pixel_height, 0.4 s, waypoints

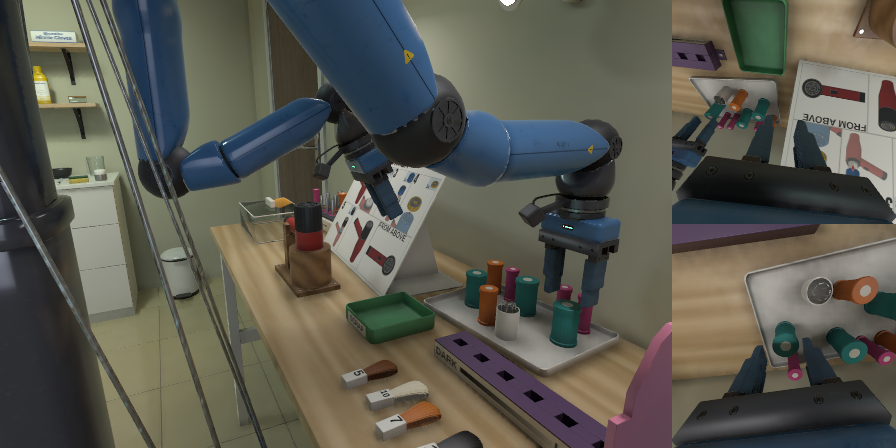R 358 282 603, 0 100 0, -45 0 89, 51. L 98 185 779, 43 90 5, -26 7 96, 30. Base. Camera 377, -1 26 97, 100 3 0

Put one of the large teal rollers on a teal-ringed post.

R567301076499500500500 L389209193
